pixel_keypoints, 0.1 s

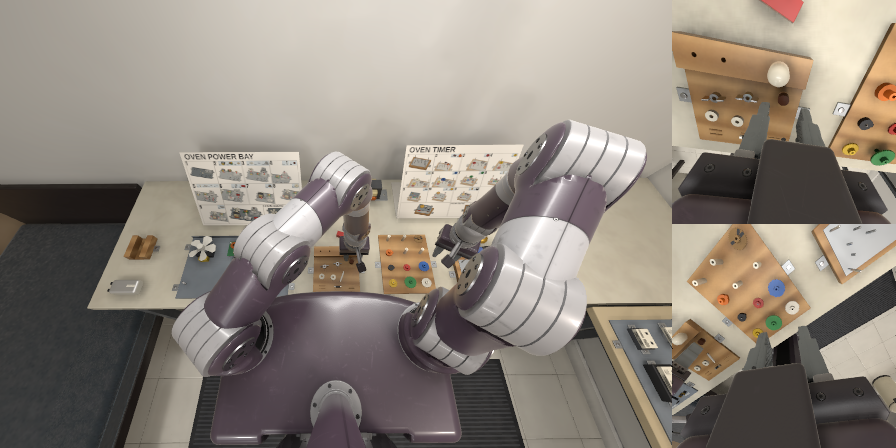R 324 93 747, 0 48 88, 89 41 -22, 35. L 59 117 891, 1 48 88, 100 -1 0, 35. Base. Camera 908, 0 -48 -87

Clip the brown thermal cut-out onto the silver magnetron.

R623519499 L517530519523550517508550517 B500500500
